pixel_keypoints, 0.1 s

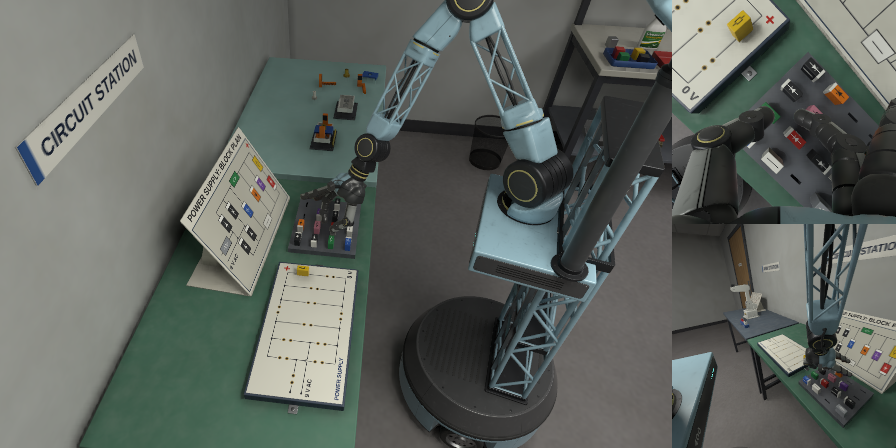R -18 -6 1499, -45 78 42, -58 -62 53, 24, tips 0 -24 176, 30 123 159, 0 23 178, -30 122 160. Camera 1127, 2 -72 -70

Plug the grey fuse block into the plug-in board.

R514438522504493516492479516t500500500i500502498m500500500r500504497
